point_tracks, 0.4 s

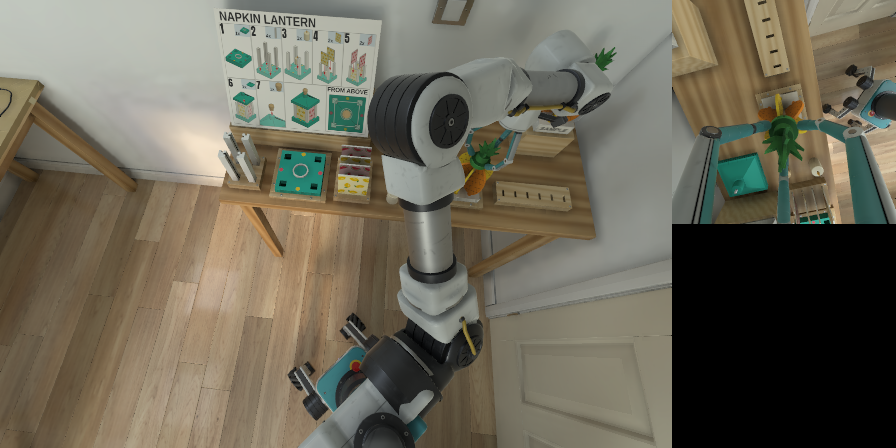R 384 -177 826, -1 36 93, -77 60 -24, 46, tips 0 -29 200, 25 15 199, -25 14 199. Base. Camera 894, 0 -36 -93
0: (507.0, 124.4, 0.714)
1: (491.5, 147.8, 0.834)
2: (475.0, 161.6, 0.818)
3: (0.000, -0.029, 0.200)
4: (0.025, 0.015, 0.199)
5: (-0.025, 0.014, 0.199)
base: (0.000, 0.000, 0.000)

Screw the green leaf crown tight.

0: (506.4, 124.5, 0.715)
1: (478.2, 144.1, 0.838)
2: (488.2, 165.2, 0.815)
4: (0.025, 0.014, 0.199)
5: (-0.026, 0.014, 0.199)
